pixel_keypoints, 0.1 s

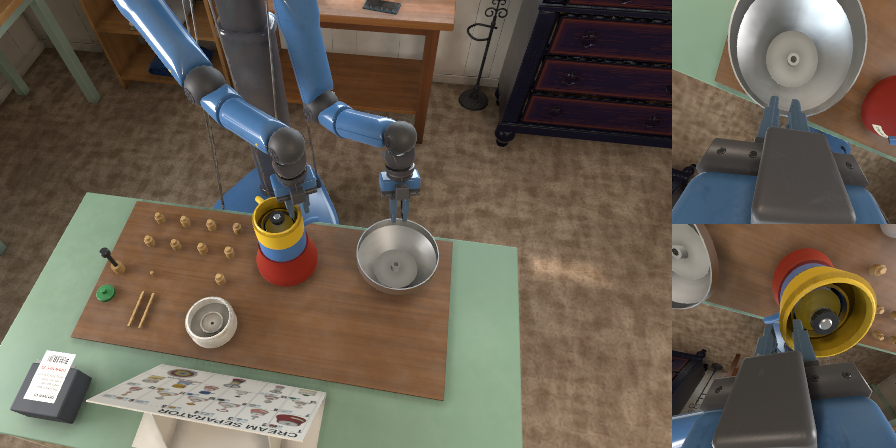R -92 -38 1183, 4 55 84, -95 28 -14, 26. L 162 -22 1254, 6 80 60, -100 8 -1, 17. Base. Camera 1197, -4 -55 -84

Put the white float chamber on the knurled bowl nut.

R453415472470458475449468473 L562427500 B500500500
